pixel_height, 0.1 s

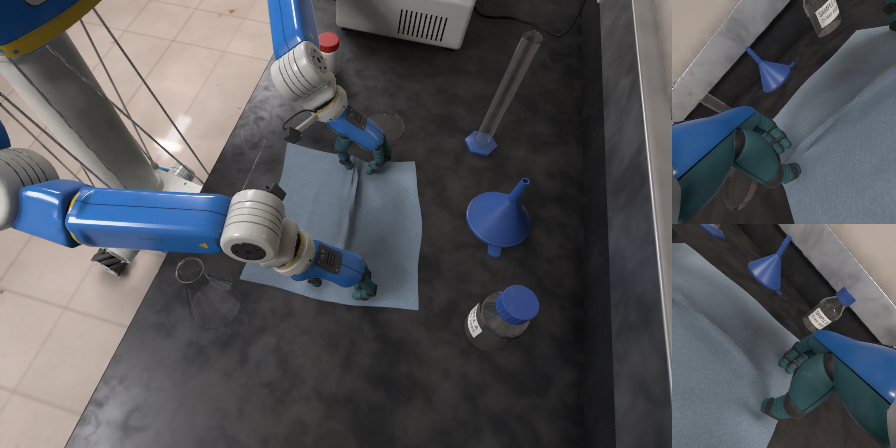R 11 643 238, 1 100 0, 98 -1 -18, 53, tips 15 11 124, 21 79 125, 4 79 125. L 53 644 481, 1 100 0, -98 1 17, 26, tips 16 -28 124, 21 -68 125, 4 -70 125. Camera 658, 1 88 48, 100 -1 0

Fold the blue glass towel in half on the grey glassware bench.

R337284017500500500503t500497501i500500500m500500500 L358164016500500501505t500505501i501497501m500498501
